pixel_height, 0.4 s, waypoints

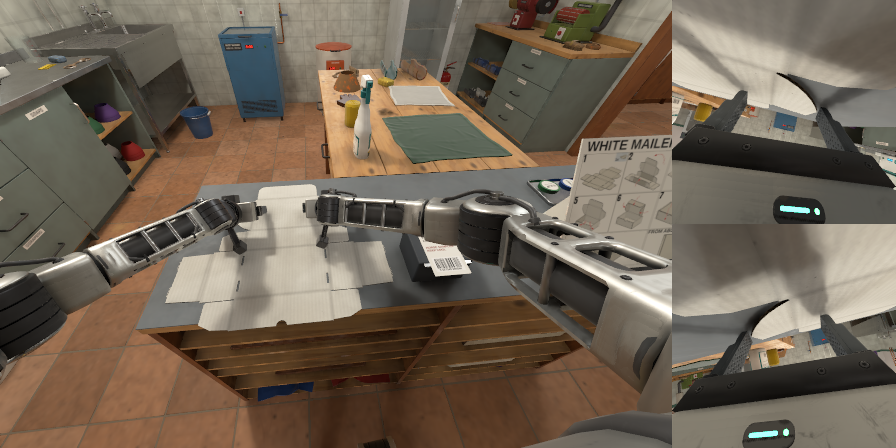R -31 486 542, -11 64 76, -99 -5 -10, 96. L -260 486 521, -4 64 77, -99 5 -9, 97. Base. Head -10 46. Camera 504, 0 72 70, 100 0 0

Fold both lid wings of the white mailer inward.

R321206016500501499500 L249211015500500500499 B500500500
